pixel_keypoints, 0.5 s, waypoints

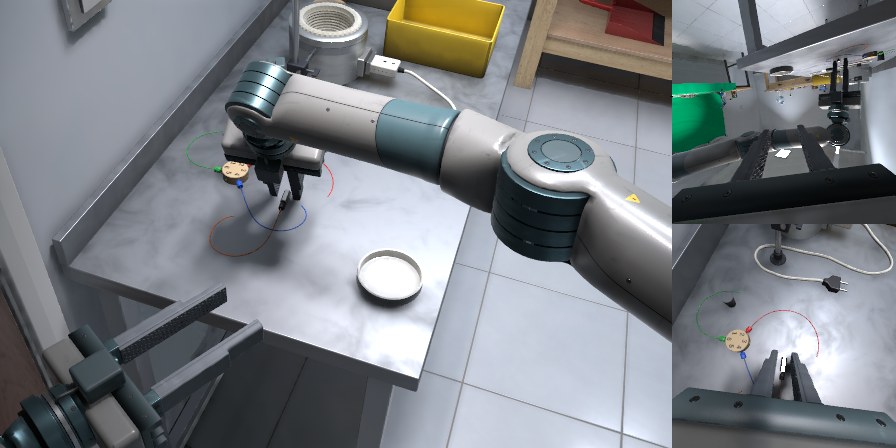R -75 -54 1032, 3 34 94, 98 18 -10, 24. L -104 92 689, 74 -45 50, -67 -55 50, 50. Camera 717, 6 -70 -71

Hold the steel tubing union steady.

R441392499444442498457446500 L290736500376604500417668500
